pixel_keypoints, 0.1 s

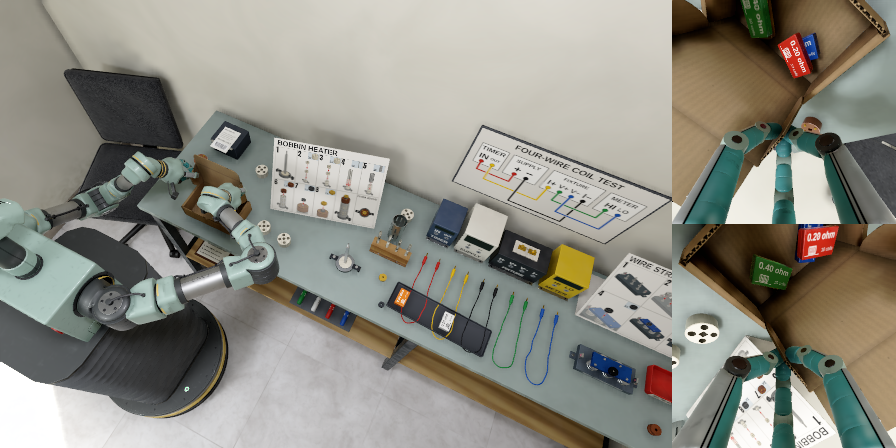R -353 -105 1478, 8 -15 99, 1 -99 -15, 0, tips 0 -7 146, 10 5 147, -6 2 146. L -530 -186 1509, 35 -3 94, -67 69 27, 0, tips 0 6 146, 10 -6 147, -6 -4 146. Base. Camera 1442, 5 -46 -89

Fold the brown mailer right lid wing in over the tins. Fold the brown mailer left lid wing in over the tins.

R387460503399462503401450502t500512493i483491489m516492489 L335424500356432501360421500t500488493i483510489m514509490 B500500500
